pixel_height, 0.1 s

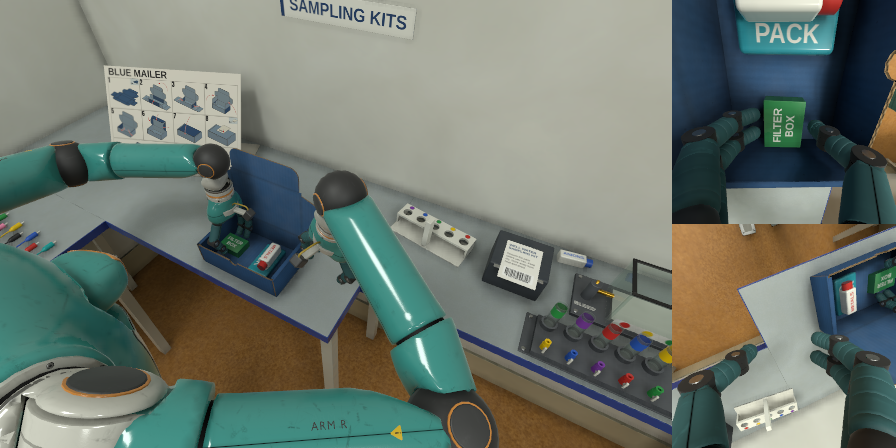R -23 567 435, -11 96 25, -68 -25 69, 59, tips 0 -39 145, 12 38 147, -12 37 146. L -263 691 607, -2 100 -4, -50 -4 -87, 53, tips 0 35 146, 12 -34 147, -12 -34 147. Base. Camera 724, -1 72 69, 100 1 0

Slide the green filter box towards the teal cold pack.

R327263157500500500501t500500500i500500500m500500500 L233241027500500500501t500500500i500500500m500500499 B500500500
